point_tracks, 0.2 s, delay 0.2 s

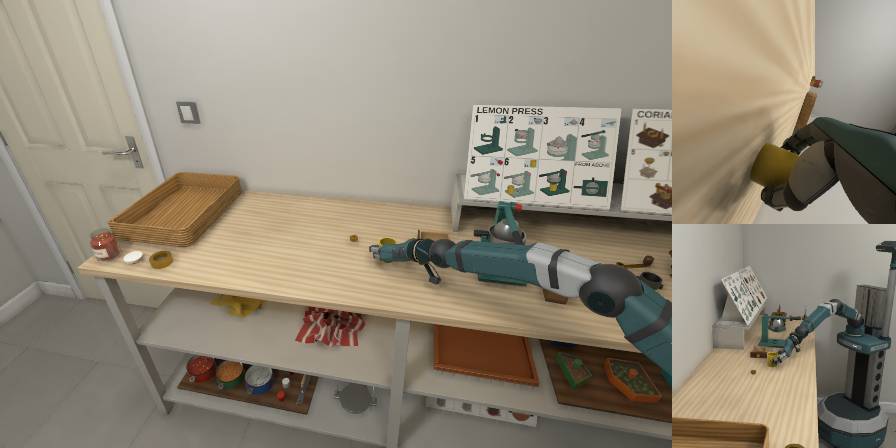R 163 82 1168, -2 -7 100, -100 4 -2, 48, tips 15 16 124, 21 79 125, 4 78 125. Base. Camera 725, -3 -85 -53
0: (393.6, 255.0, 1.048)
1: (397.6, 248.7, 1.168)
2: (376.0, 249.7, 1.167)
3: (0.015, 0.016, 0.124)
4: (0.021, 0.079, 0.125)
5: (0.004, 0.078, 0.125)
base: (0.000, 0.000, 0.000)

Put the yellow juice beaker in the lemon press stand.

0: (393.8, 251.1, 1.040)
1: (395.2, 245.2, 1.160)
2: (378.8, 245.9, 1.159)
3: (0.017, 0.046, 0.116)
4: (0.020, 0.059, 0.121)
5: (0.004, 0.066, 0.123)
base: (0.000, 0.000, 0.001)
